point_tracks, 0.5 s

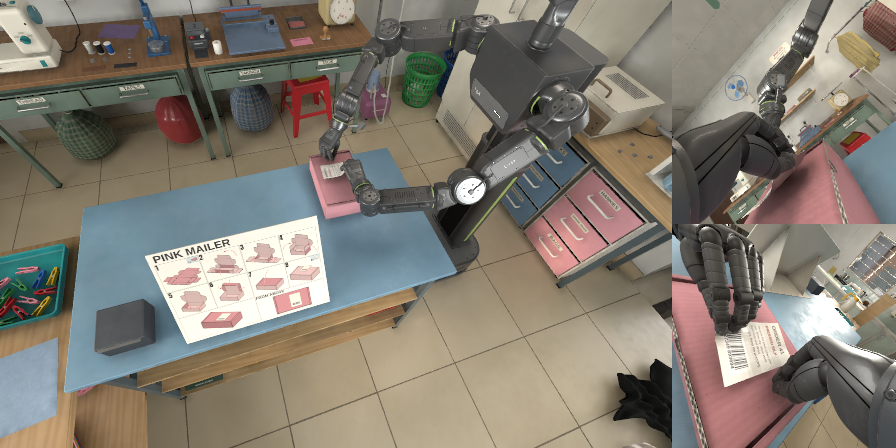R -16 -247 1191, 1 59 80, -69 59 -42, 0, tips 13 34 104, 17 42 105, 4 40 104, -11 42 102, -23 44 92. L 53 -202 1139, -28 -24 93, 18 94 29, 0, tips 13 -35 104, 18 -45 105, 3 -42 106, -9 -40 101, -23 -41 92. Base. Camera 1777, 6 -54 -84
0: (330.0, 131.0, 1.095)
1: (332.6, 156.1, 1.196)
2: (329.0, 158.7, 1.187)
3: (0.013, 0.034, 0.104)
4: (0.017, 0.042, 0.105)
5: (0.004, 0.040, 0.104)
6: (-0.011, 0.042, 0.102)
7: (-0.023, 0.044, 0.092)
10: (361.7, 169.4, 1.027)
11: (350.1, 169.5, 1.142)
12: (349.2, 164.0, 1.136)
13: (0.013, -0.035, 0.104)
14: (0.018, -0.045, 0.105)
15: (0.003, -0.042, 0.106)
16: (-0.009, -0.040, 0.101)
17: (-0.023, -0.041, 0.092)
base: (0.000, 0.000, 0.000)

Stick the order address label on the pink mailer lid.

0: (330.1, 131.7, 1.098)
1: (332.8, 156.6, 1.199)
2: (329.1, 159.2, 1.191)
3: (0.013, 0.038, 0.103)
4: (0.018, 0.040, 0.105)
5: (0.004, 0.041, 0.105)
6: (-0.011, 0.043, 0.103)
7: (-0.023, 0.045, 0.092)
10: (362.4, 173.1, 1.039)
11: (350.5, 173.0, 1.153)
12: (349.5, 167.6, 1.147)
13: (0.012, -0.047, 0.099)
14: (0.017, -0.036, 0.101)
15: (0.003, -0.039, 0.105)
16: (-0.010, -0.038, 0.100)
